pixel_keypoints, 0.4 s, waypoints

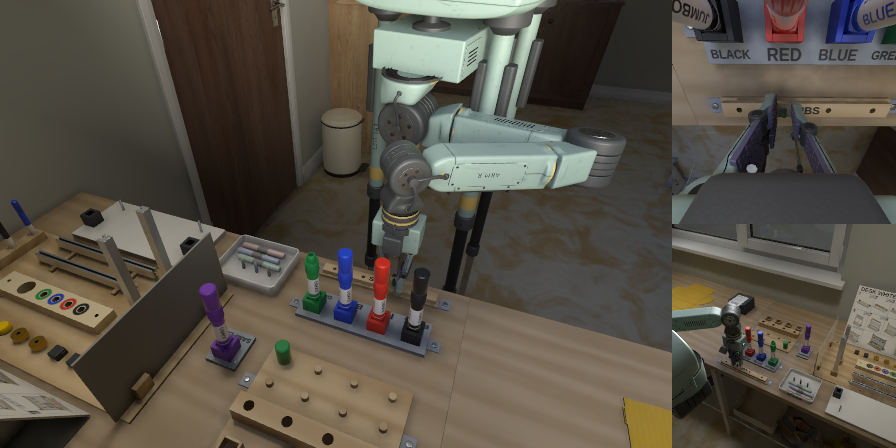R 113 105 781, 2 78 62, -92 -22 31, 18. Base. Camera 1355, -2 -78 -62

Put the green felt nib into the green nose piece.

R560511505561583508551578501
